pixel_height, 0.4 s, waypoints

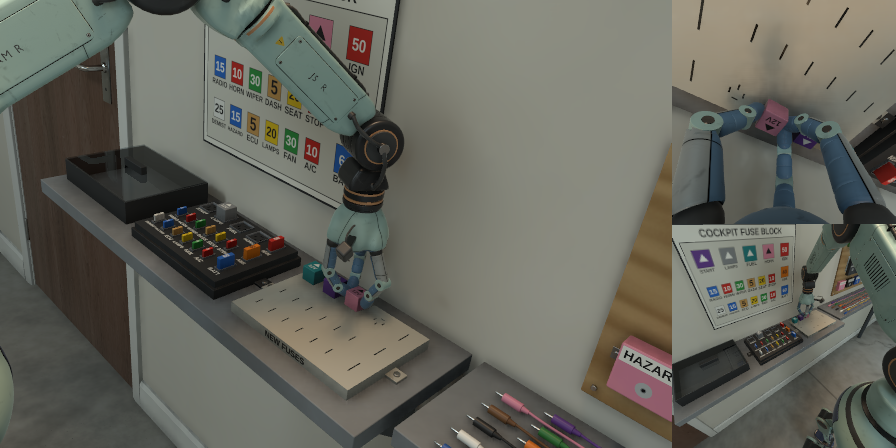R 78 511 809, 0 100 0, -70 0 71, 16, tips 0 -33 145, 2 5 143, -8 5 140. Base. Camera 552, 5 44 90, 99 -11 0

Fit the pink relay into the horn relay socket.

R350287045500500500508t500536481i468478463m527484476 B500500500
